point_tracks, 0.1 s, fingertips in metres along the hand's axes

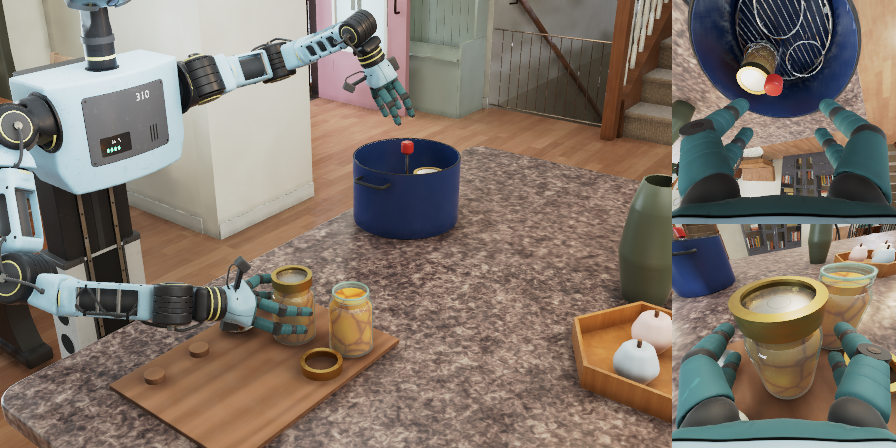R -86 145 1408, 85 5 52, 45 44 -78, 104, tips 18 -60 131, 19 60 131, -19 60 131, -19 -60 131. L 146 -267 1832, 44 79 42, -26 -33 91, 73, tips 19 45 131, 19 -44 131, -19 -44 131, -19 45 131. Base. Camera 808, -2 -91 -42
0: (227.1, 302.5, 1.346)
1: (274.9, 285.2, 1.456)
2: (301.9, 320.3, 1.359)
3 thumb: (0.018, -0.060, 0.131)
4 index: (0.019, 0.060, 0.131)
5 middle: (-0.019, 0.060, 0.131)
6 ring: (-0.019, -0.060, 0.131)
10: (375.3, 66.6, 1.782)
11: (389.9, 107.1, 1.874)
12: (402.9, 114.9, 1.790)
13 thumb: (0.019, 0.045, 0.131)
14 index: (0.019, -0.044, 0.131)
15 middle: (-0.019, -0.044, 0.131)
16 ring: (-0.019, 0.045, 0.131)
base: (0.000, 0.000, 0.000)

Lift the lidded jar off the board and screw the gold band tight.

0: (229.5, 317.3, 1.356)
1: (276.5, 292.8, 1.463)
2: (305.8, 323.2, 1.365)
5 middle: (-0.019, 0.060, 0.132)
6 ring: (-0.019, -0.059, 0.132)
10: (375.2, 66.6, 1.782)
11: (389.9, 107.1, 1.874)
12: (402.9, 114.9, 1.790)
